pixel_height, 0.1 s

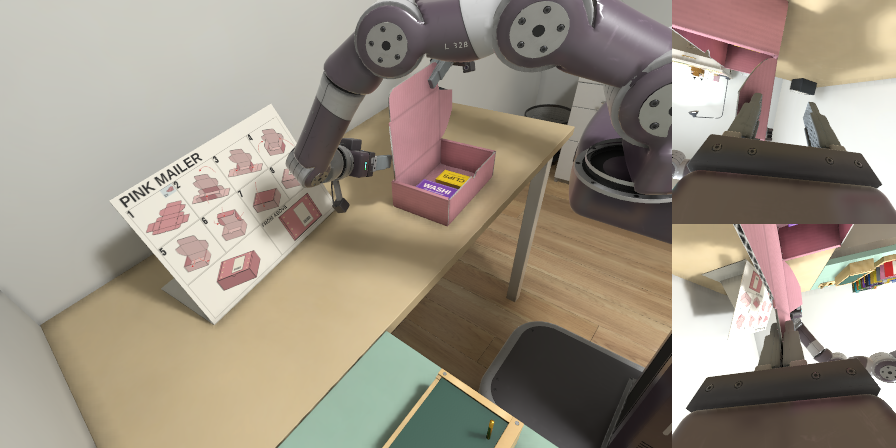R 172 352 915, -61 43 -66, 73 -2 -69, 7. L 17 450 755, 54 45 72, -81 4 58, 59. Base. Camera 605, -10 64 77, 99 15 0

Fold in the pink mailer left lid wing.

R429080251500502500493 L385152155502512498501 B500500500
